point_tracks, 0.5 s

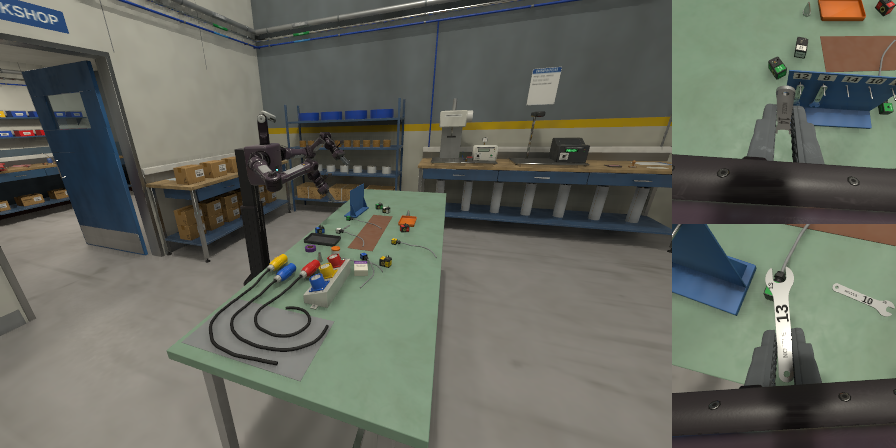R -21 -162 1869, 60 76 26, -4 35 -94, 13. L 86 -461 2139, 66 74 -10, -48 32 -82, 13. Base. Camera 652, -4 -94 -35
0: (320.9, 184.4, 1.838)
1: (332.0, 198.1, 1.884)
2: (331.7, 199.4, 1.854)
10: (335.8, 151.3, 2.150)
11: (345.3, 162.9, 2.125)
12: (347.2, 162.3, 2.152)
base: (0.000, 0.000, 0.000)

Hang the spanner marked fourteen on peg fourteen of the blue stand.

0: (321.1, 184.6, 1.838)
1: (332.2, 198.5, 1.878)
2: (332.0, 199.3, 1.859)
10: (336.1, 151.5, 2.149)
11: (345.9, 162.9, 2.129)
12: (347.1, 162.6, 2.146)
base: (-0.017, -0.002, 0.043)
